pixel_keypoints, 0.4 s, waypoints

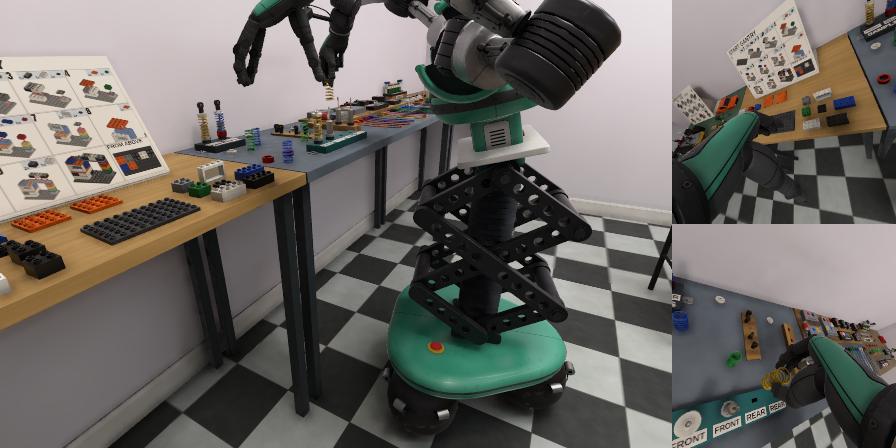R -21 -431 1102, 3 91 41, -36 -38 86, 20, tips 16 29 124, 24 64 126, 6 64 125, -10 43 58, -22 42 52. L -85 -239 588, 4 91 41, 99 1 -12, 96, tips 15 12 123, 21 -106 124, 4 -106 125, -13 -107 122, -28 -104 102. Base. Camera 1042, -3 -91 -41

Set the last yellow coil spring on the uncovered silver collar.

R489216448492286456489285446t500507498i499495498m500498499r500499501l500500500 L438149499482275499412280499 B500500500
